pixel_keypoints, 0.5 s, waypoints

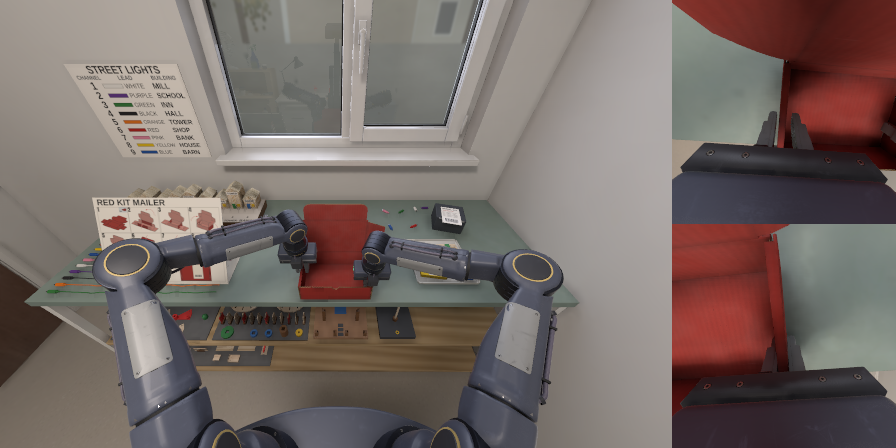R 111 206 772, 0 64 77, 100 0 0, 9. L -113 150 752, 2 64 76, 100 -1 -2, 20. Base. Head 0 40. Camera 1412, 0 -76 -64

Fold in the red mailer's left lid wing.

R535565509528590508533590508 L434510493458543475447547485 B500500500
